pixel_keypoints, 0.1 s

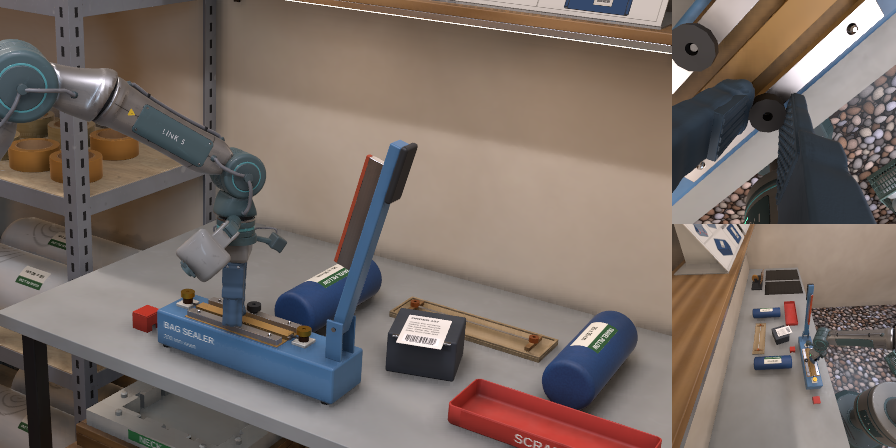R -173 158 1753, -5 97 23, -2 23 -97, 22. Base. Camera 854, 4 -94 -34

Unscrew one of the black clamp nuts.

R399537500397636494397642506 B500500500
